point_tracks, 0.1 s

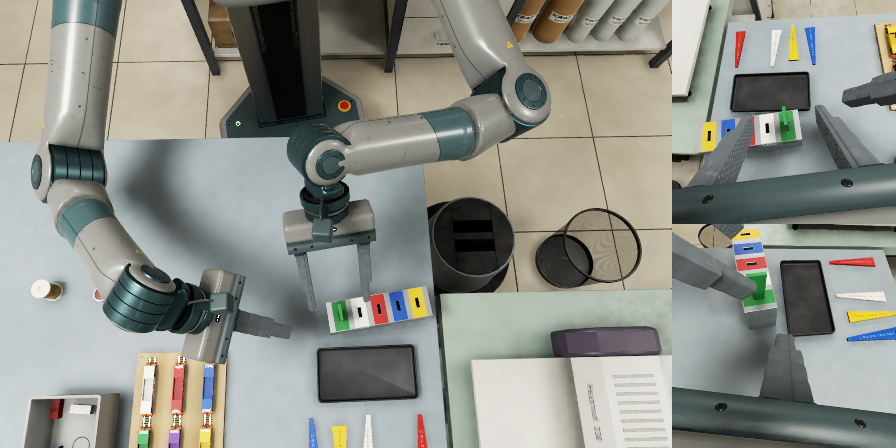R -93 181 768, 61 33 72, -18 94 -29, 0. L 4 119 743, 10 82 57, -99 16 -5, 78. Camera 923, 1 -29 -96
0: (224.5, 317.1, 0.682)
1: (281.5, 324.2, 0.771)
2: (279.0, 336.2, 0.765)
10: (329.6, 237.1, 0.675)
11: (308.0, 300.7, 0.741)
12: (367.0, 290.6, 0.746)

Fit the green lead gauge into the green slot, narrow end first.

0: (224.4, 317.1, 0.682)
1: (281.4, 324.2, 0.771)
2: (278.8, 336.2, 0.765)
10: (328.4, 222.8, 0.640)
11: (303.5, 291.2, 0.706)
12: (370.1, 279.8, 0.712)
